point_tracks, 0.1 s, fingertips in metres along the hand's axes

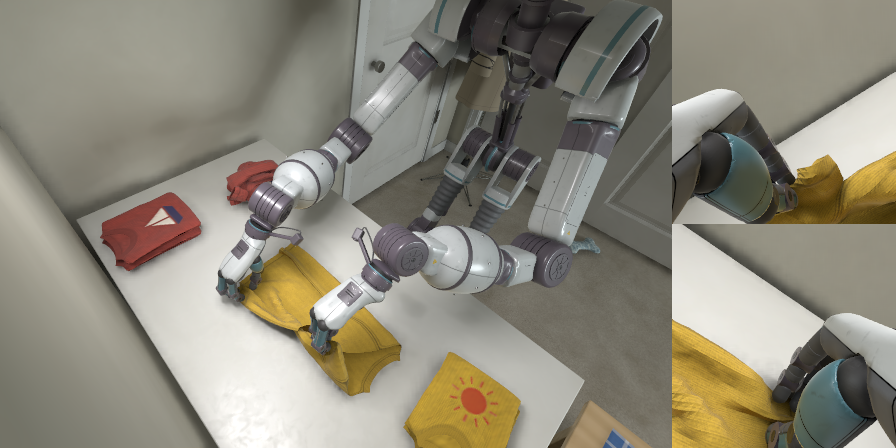R -237 171 946, -7 69 72, -73 46 -50, 22, tips 21 35 153, 30 77 155, 6 77 154. L -28 240 758, -25 77 58, 69 -27 67, 0, tips 20 -48 153, 25 -66 155, 5 -60 155. Base. Camera 841, 5 -68 -73
0: (238.3, 260.4, 0.860)
1: (251.0, 284.2, 0.957)
2: (237.2, 293.0, 0.936)
3 thumb: (0.021, 0.035, 0.153)
4 index: (0.030, 0.077, 0.155)
5 middle: (0.006, 0.077, 0.154)
10: (336.5, 300.1, 0.689)
11: (325.2, 335.1, 0.765)
12: (318.4, 339.7, 0.752)
13 thumb: (0.020, -0.048, 0.153)
14 index: (0.025, -0.066, 0.155)
15 middle: (0.005, -0.060, 0.155)
base: (0.000, 0.000, 0.000)

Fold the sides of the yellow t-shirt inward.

0: (239.4, 260.9, 0.863)
1: (250.5, 285.5, 0.958)
2: (239.5, 292.4, 0.941)
3 thumb: (0.021, 0.039, 0.153)
4 index: (0.030, 0.071, 0.155)
5 middle: (0.006, 0.072, 0.154)
10: (336.2, 300.4, 0.689)
11: (325.0, 335.4, 0.765)
12: (318.1, 340.0, 0.752)
13 thumb: (0.025, -0.076, 0.142)
14 index: (0.029, -0.045, 0.147)
15 middle: (0.007, -0.051, 0.150)
